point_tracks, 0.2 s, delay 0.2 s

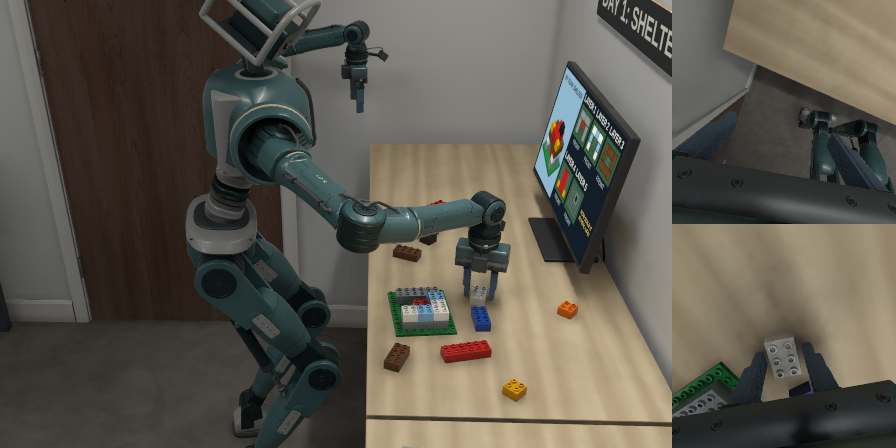R 318 151 1645, 1 88 47, 95 14 -29, 44. L 63 -368 2235, 2 88 48, 13 47 -87, 110. Base. Camera 934, -1 -88 -47
0: (482.5, 244.1, 1.588)
1: (464.0, 288.7, 1.654)
2: (492.7, 293.5, 1.635)
10: (355.8, 61.8, 2.178)
11: (359.3, 108.1, 2.178)
12: (352.7, 94.1, 2.291)
base: (0.000, 0.000, 0.000)

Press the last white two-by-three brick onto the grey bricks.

0: (482.5, 244.1, 1.588)
1: (473.7, 290.2, 1.647)
2: (482.8, 291.7, 1.642)
